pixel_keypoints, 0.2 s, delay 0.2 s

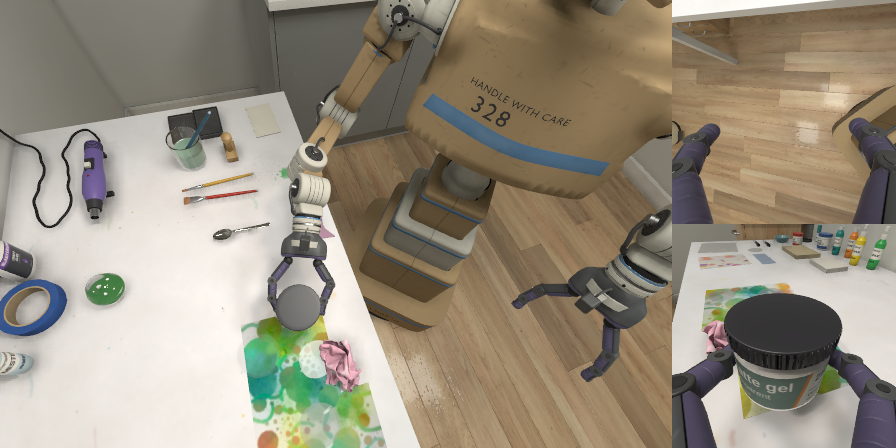R -75 164 617, -9 99 -11, -99 -10 -5, 71, tips 0 -46 146, 0 42 146. L 369 190 528, -27 74 62, -45 -66 60, 120, tips 0 69 146, 0 -68 147. Camera 718, 9 -45 -89

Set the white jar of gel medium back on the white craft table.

R427536501419632487385609505t500535492i500450483 L770602500682616497751721503t500500500i500500500
